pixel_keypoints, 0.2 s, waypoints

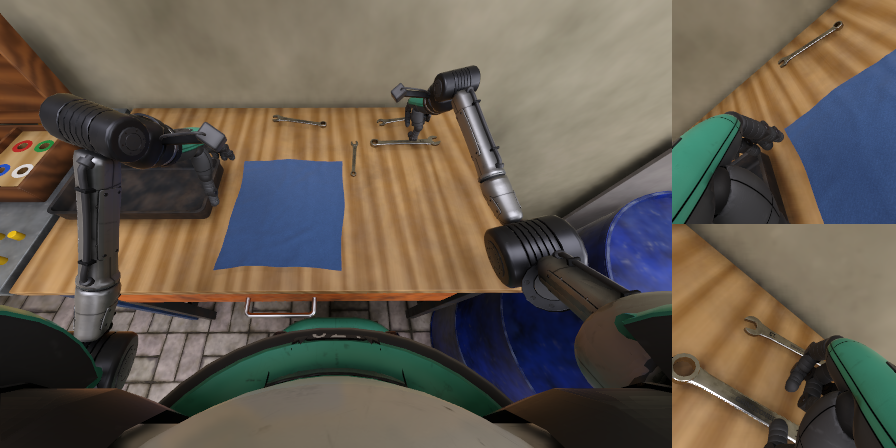R 211 -266 651, 0 48 88, -3 -88 48, 15, tips 17 25 107, 17 68 107, 6 43 74, -10 40 66, -21 39 60. L -233 -97 457, 0 48 88, 0 88 -48, 96, tips 15 12 123, 21 -106 124, 4 -106 125, -13 -107 122, -28 -104 102. Base. Head 0 54. Camera 1284, 0 -48 -88

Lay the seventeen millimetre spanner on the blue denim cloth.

R585302505572370504570357504t500500499i500500500m500500501r500500501l501500500 L351351500 B500500500
